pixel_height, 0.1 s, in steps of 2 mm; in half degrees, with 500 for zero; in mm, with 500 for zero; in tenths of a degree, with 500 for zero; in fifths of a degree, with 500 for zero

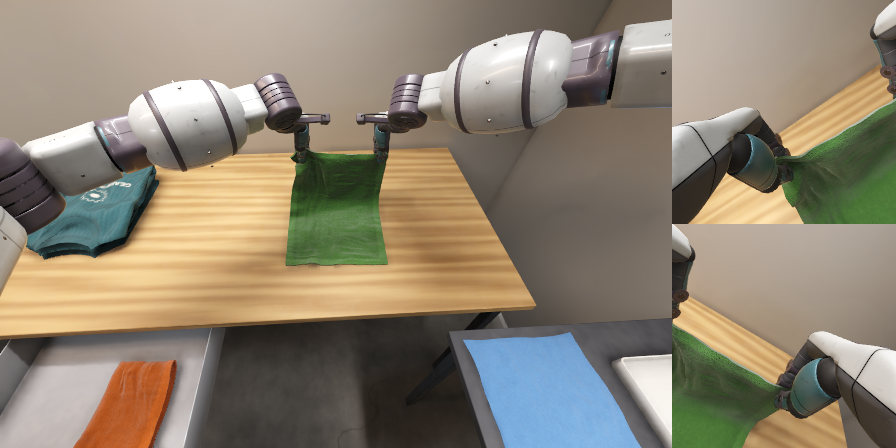R 131 479 690, 0 100 6, 1 -6 100, 0, tips 21 46 154, 31 64 155, 7 60 153. L -100 478 688, 0 100 5, 1 5 -100, 0, tips 23 -49 153, 32 -64 155, 11 -63 156. Base. Head 0 49. Camera 1499, 0 75 66, 100 0 0

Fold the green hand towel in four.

R380154510500500500501t505540481i497471486m500491495 L301154510500500500500t504462482i496525487m496515491 B500500500
